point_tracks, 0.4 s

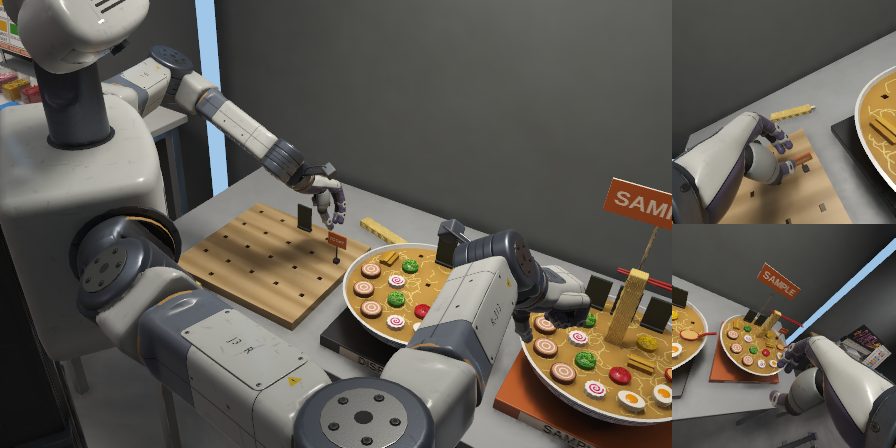R 288 142 838, 15 75 64, 85 -43 30, 35, tips 15 22 125, 24 72 125, 7 71 125, -10 40 66, -22 39 60. L -5 -6 1385, 19 88 44, -54 46 -70, 15, tips 15 -32 124, 23 -62 126, 7 -62 126, -10 -40 66, -21 -39 60. Base. Camera 888, 3 -83 -56
0: (547.0, 263.4, 0.761)
1: (525.7, 333.7, 0.830)
2: (554.9, 315.1, 0.846)
3: (0.015, 0.022, 0.125)
4: (0.024, 0.072, 0.125)
5: (0.007, 0.071, 0.125)
6: (-0.010, 0.040, 0.066)
7: (-0.022, 0.039, 0.060)
10: (322.5, 172.9, 1.333)
11: (328.7, 223.9, 1.373)
12: (336.8, 216.9, 1.397)
13: (0.015, -0.032, 0.124)
14: (0.023, -0.062, 0.126)
15: (0.007, -0.062, 0.126)
16: (-0.010, -0.040, 0.066)
17: (-0.021, -0.039, 0.060)
base: (0.000, 0.000, 0.000)

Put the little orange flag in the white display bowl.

0: (546.8, 263.5, 0.761)
1: (525.5, 333.8, 0.830)
2: (554.8, 315.1, 0.846)
3: (0.015, 0.021, 0.125)
4: (0.024, 0.071, 0.125)
6: (-0.010, 0.040, 0.065)
7: (-0.021, 0.039, 0.059)
10: (322.9, 174.6, 1.334)
11: (329.0, 225.5, 1.374)
12: (337.1, 218.6, 1.399)
13: (0.015, -0.034, 0.124)
15: (0.006, -0.062, 0.125)
16: (-0.010, -0.040, 0.065)
17: (-0.021, -0.040, 0.060)
